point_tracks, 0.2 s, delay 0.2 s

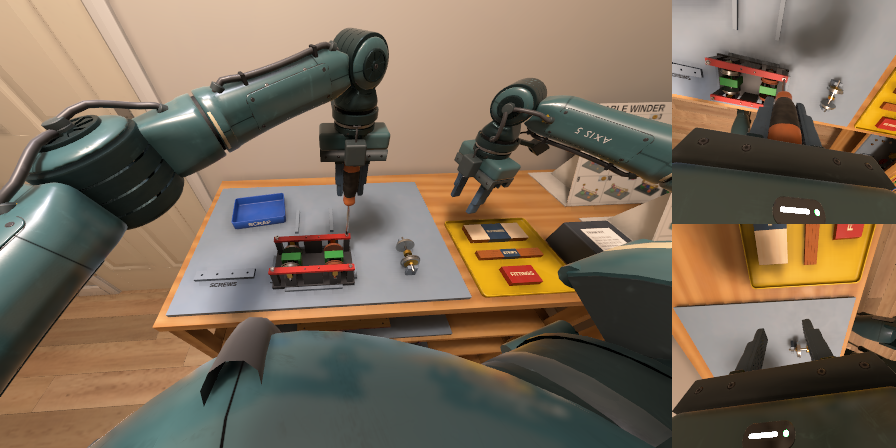R 297 -56 519, 0 68 73, 23 71 -67, 50. L 28 -71 444, -1 69 73, 100 -3 4, 29. Base. Head -18 47. Camera 499, 0 -68 -73
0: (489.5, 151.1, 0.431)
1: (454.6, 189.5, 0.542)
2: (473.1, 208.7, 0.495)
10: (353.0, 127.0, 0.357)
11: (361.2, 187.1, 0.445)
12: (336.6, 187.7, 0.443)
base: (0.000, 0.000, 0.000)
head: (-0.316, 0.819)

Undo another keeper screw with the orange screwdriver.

0: (489.4, 150.9, 0.431)
1: (454.6, 189.4, 0.542)
2: (473.1, 208.6, 0.495)
10: (352.5, 128.8, 0.360)
11: (351.4, 185.9, 0.453)
12: (346.2, 191.1, 0.441)
head: (-0.314, 0.819)
